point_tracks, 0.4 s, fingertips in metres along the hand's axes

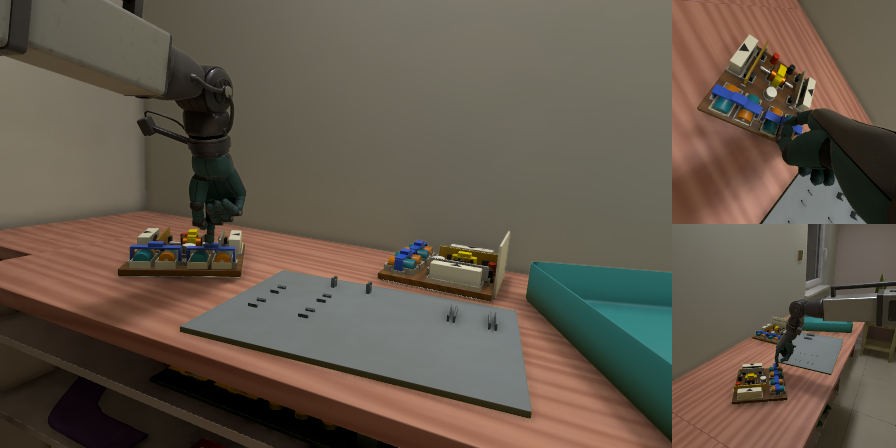R -215 18 701, -5 98 -19, 6 19 98, 0, tips 33 78 94, 29 110 116, 5 29 74, -8 26 69, -19 29 64. Base. Camera 244, 6 -98 -18
0: (212.2, 164.5, 0.724)
1: (202.0, 233.2, 0.691)
2: (206.4, 235.2, 0.711)
3 thumb: (0.033, 0.078, 0.094)
4 index: (0.029, 0.110, 0.116)
5 middle: (0.005, 0.029, 0.074)
6 ring: (-0.008, 0.026, 0.069)
7 little: (-0.019, 0.029, 0.064)
base: (0.000, 0.000, 0.000)

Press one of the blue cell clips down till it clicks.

0: (211.7, 170.6, 0.724)
1: (201.2, 239.5, 0.692)
2: (205.7, 241.3, 0.711)
3 thumb: (0.033, 0.079, 0.095)
4 index: (0.029, 0.111, 0.115)
6 ring: (-0.009, 0.026, 0.069)
7 little: (-0.018, 0.029, 0.064)
